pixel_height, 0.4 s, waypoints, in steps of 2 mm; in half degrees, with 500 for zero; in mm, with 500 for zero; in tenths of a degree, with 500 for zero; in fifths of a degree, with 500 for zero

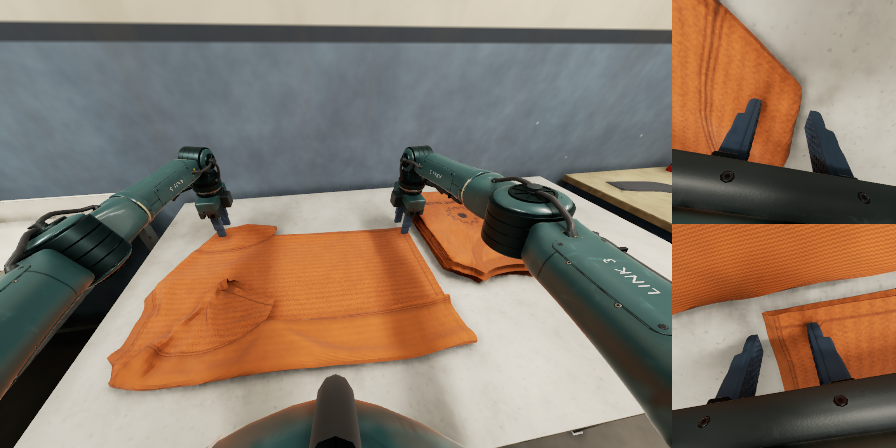R 201 423 542, -1 100 2, 16 2 -99, 43. L -334 417 521, -1 100 2, -15 -3 99, 43. Base. Head 0 38. Camera 1251, 0 61 79, 100 0 0

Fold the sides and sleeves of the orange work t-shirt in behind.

R400224412500500500500 L223227415 B500500500
